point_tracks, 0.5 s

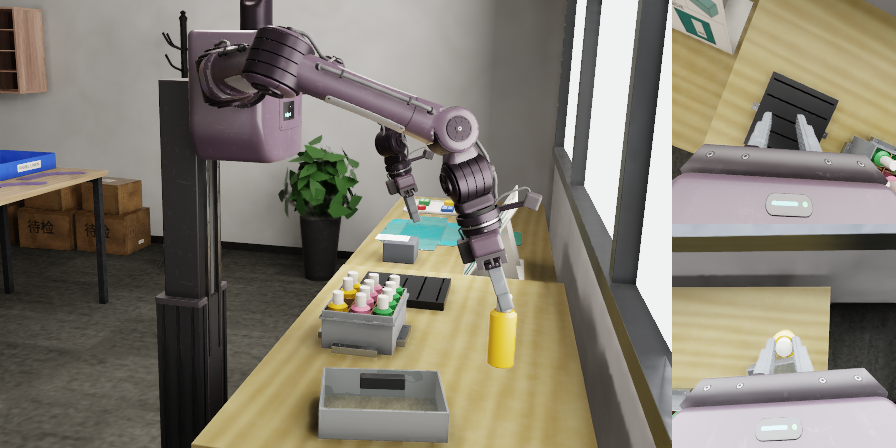R 271 121 1174, 32 93 16, -15 22 -96, 23. L 210 -22 1956, 32 92 23, 9 22 -97, 35. Base. Camera 624, 2 -97 -23
0: (481.8, 228.7, 1.155)
1: (502.6, 294.0, 1.195)
2: (504.5, 302.5, 1.154)
10: (400.0, 173.1, 1.928)
11: (415.5, 217.0, 1.930)
12: (411.6, 212.8, 1.983)
base: (0.000, 0.000, 0.000)

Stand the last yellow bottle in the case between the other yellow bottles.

0: (435.9, 207.9, 1.253)
1: (455.2, 268.9, 1.294)
2: (457.2, 275.0, 1.257)
10: (400.1, 173.1, 1.928)
11: (415.6, 217.1, 1.930)
12: (411.7, 212.8, 1.983)
